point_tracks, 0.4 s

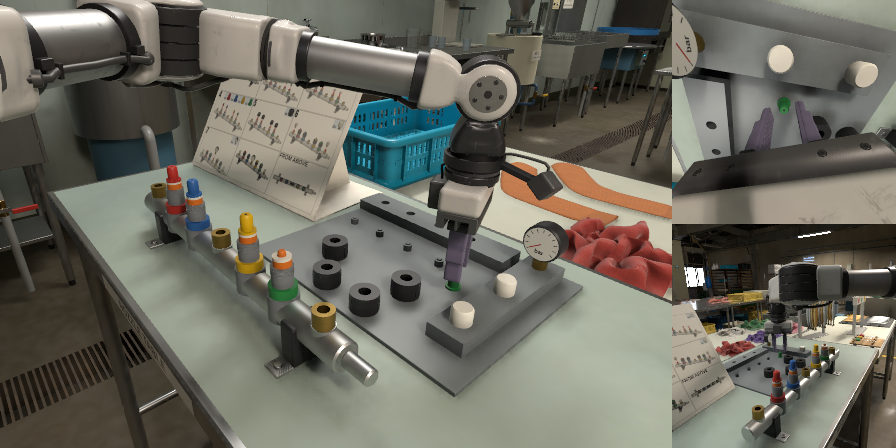R 159 53 588, -2 90 44, -44 39 -81, 32. Base. Camera 351, 1 -89 -45
0: (469.8, 176.9, 0.535)
1: (460.1, 254.3, 0.609)
2: (451.2, 272.6, 0.567)
base: (0.000, 0.000, 0.000)

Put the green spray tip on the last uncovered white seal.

0: (467.1, 192.5, 0.545)
1: (457.9, 266.8, 0.619)
2: (448.9, 285.7, 0.577)
